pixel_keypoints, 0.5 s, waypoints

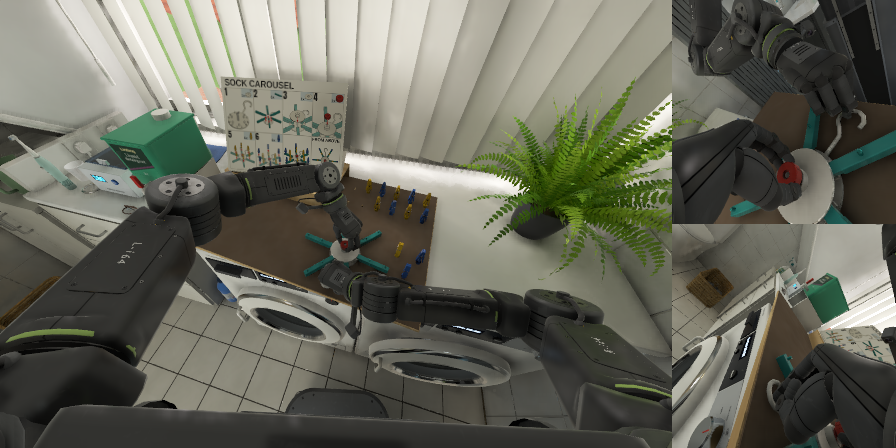R -17 157 597, -8 34 94, -83 -55 13, 0, tips 18 37 68, 14 40 105, 5 37 62, -9 34 56, -19 33 50. L 25 59 635, -1 65 76, -72 -53 44, 19, tips 11 -22 104, 20 -53 105, 5 -55 105, -8 -36 47, -18 -35 43. Base. Head 2 49. Camera 580, 0 -65 -76

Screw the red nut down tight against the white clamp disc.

R496579500t500500499i500499500m500500500r500500500l500500500 L510487501502523504514537498t500505500i500496500m500495500r499499500l500500500 B500500500
